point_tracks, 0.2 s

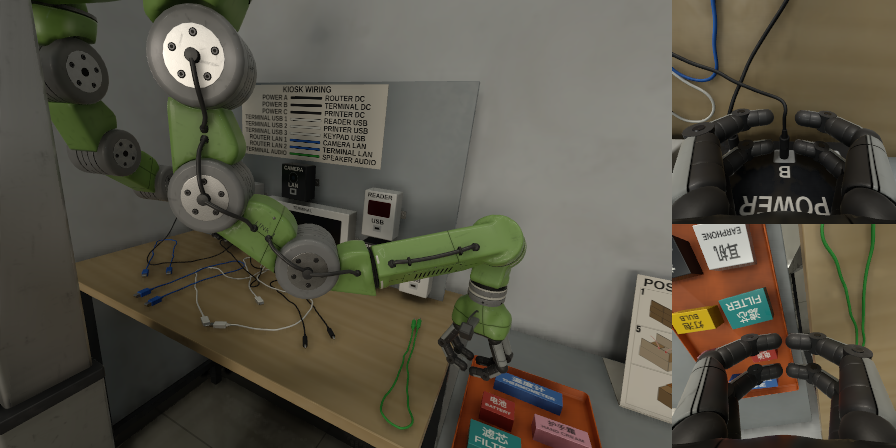R 252 268 619, -4 95 32, -77 -23 59, 3, tips 19 -9 131, 18 10 130, -18 9 131, -18 -9 130. L -420 59 1263, -4 94 33, -87 -19 46, 20, tips 18 18 130, 18 -18 130, -18 -18 130, -18 18 130. Base. Camera 1336, 6 -96 -28
0: (481.3, 311.2, 0.580)
1: (475.9, 369.5, 0.612)
2: (463.5, 363.5, 0.625)
3: (0.019, -0.009, 0.131)
4: (0.018, 0.010, 0.130)
5: (-0.018, 0.009, 0.131)
6: (-0.018, -0.009, 0.130)
10: (222.5, 208.4, 1.224)
11: (221.1, 237.4, 1.272)
12: (228.7, 239.7, 1.254)
13: (0.018, 0.018, 0.130)
14: (0.018, -0.018, 0.130)
15: (-0.018, -0.018, 0.130)
16: (-0.018, 0.018, 0.130)
base: (0.000, 0.000, 0.000)

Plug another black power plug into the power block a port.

0: (483.7, 312.1, 0.576)
1: (478.6, 370.8, 0.608)
2: (466.1, 364.9, 0.621)
3: (0.019, -0.010, 0.130)
5: (-0.018, 0.009, 0.130)
6: (-0.018, -0.010, 0.130)
10: (219.7, 205.7, 1.210)
11: (218.4, 235.2, 1.258)
12: (225.8, 237.4, 1.240)
13: (0.018, 0.018, 0.131)
14: (0.018, -0.017, 0.130)
